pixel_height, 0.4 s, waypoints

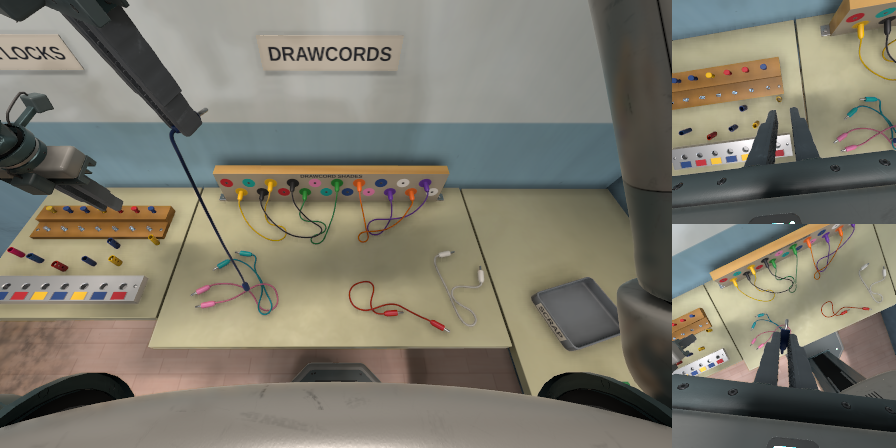R -169 181 261, 11 98 17, 84 0 -54, 12. L -481 457 357, 0 98 21, 100 0 0, 20. Base. Head 0 56. Camera 664, 0 83 56, 100 0 0

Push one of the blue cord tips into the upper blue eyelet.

R290115451500484500488 L108202207500500500500 B500500500
